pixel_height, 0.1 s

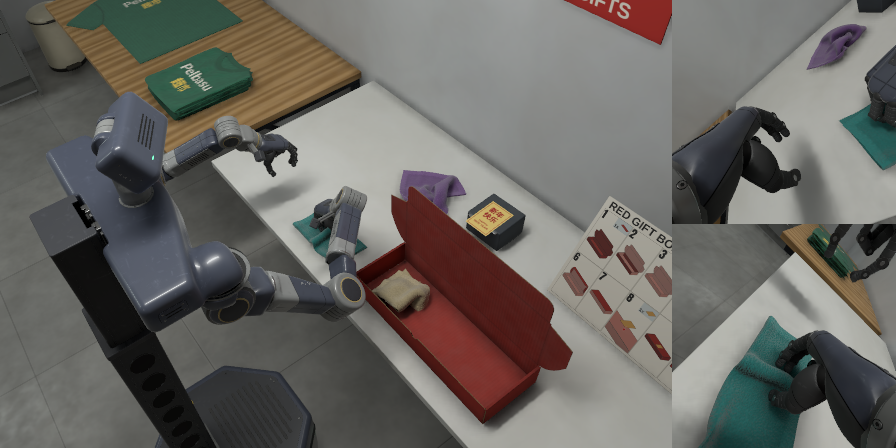R -124 1363 1203, 0 100 1, -58 0 81, 33, tips 15 19 125, 24 66 125, 6 66 125, -10 40 66, -21 39 60. L -250 1238 1354, 7 100 5, -81 9 -58, 50, tips 15 -14 124, 24 -79 125, 6 -79 125, -10 -40 66, -22 -40 59. Base. Camera 1382, -5 74 67, 100 7 0

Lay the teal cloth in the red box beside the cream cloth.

R327231017500500500491t500506500i500495500m500496500r500500500l500500500 L282166144t500500500i500500500m500500499r500500500l501500499 B500500500
